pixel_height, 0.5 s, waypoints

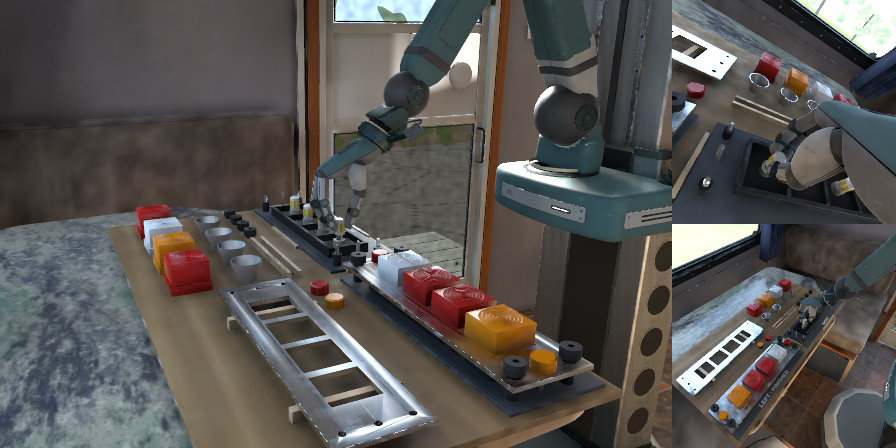R 8 299 974, 1 98 -18, -99 -2 -13, 9, tips 15 35 124, 24 58 125, 6 59 125. Base. Camera 681, 0 30 95, 100 0 0

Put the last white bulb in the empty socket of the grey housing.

R339225373500500500491t501510497i499494498m500495498 B500500500
